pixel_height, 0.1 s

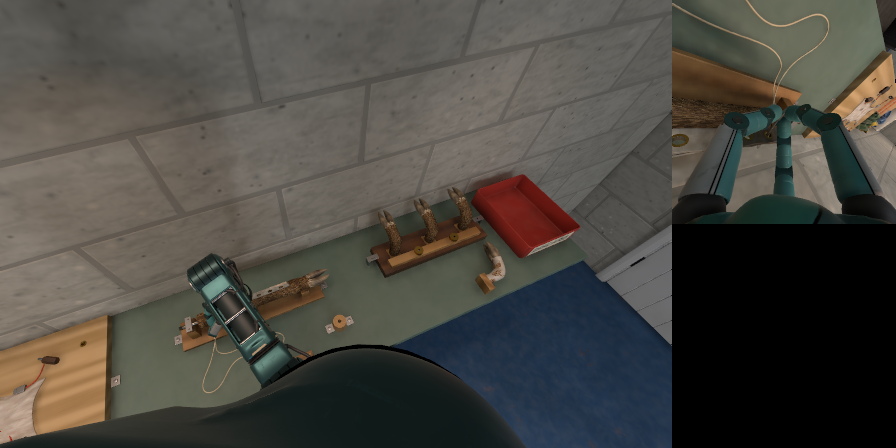R -302 762 247, -50 85 -19, -77 -53 -36, 4, tips 0 -12 154, 9 5 153, -8 5 152. Base. Head 17 54. Camera 860, 0 81 59, 100 0 0

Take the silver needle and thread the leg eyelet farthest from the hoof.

R214320098500500500496t500507497i499500500m501499500 B500500500
